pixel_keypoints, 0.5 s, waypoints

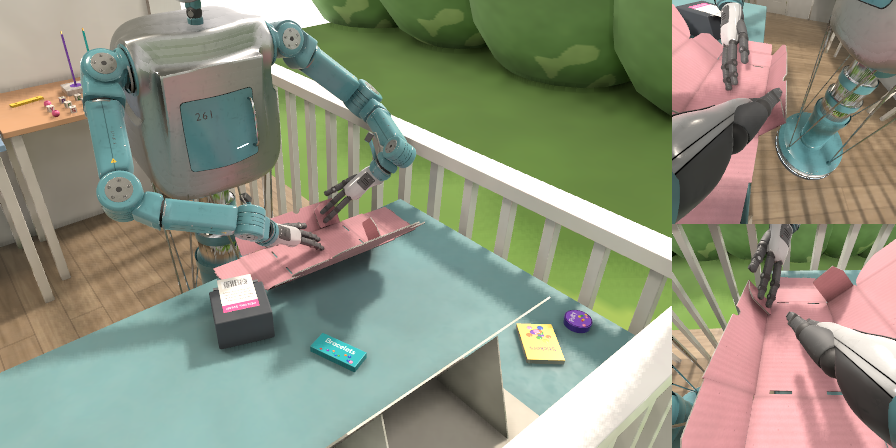R -145 59 1462, -26 38 89, 96 2 28, 29, tips 55 104 74, 27 143 97, 4 153 102. L 20 -83 1612, -39 25 89, 59 -67 45, 29, tips 55 -104 75, 27 -143 98, 4 -153 101. Base. Camera 1628, -2 -84 -55

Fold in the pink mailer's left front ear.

R452511504436534504448535502t499500500i500500500m493490510 L524436500510448499502463502t500500500i500499498m500501501 B500500500
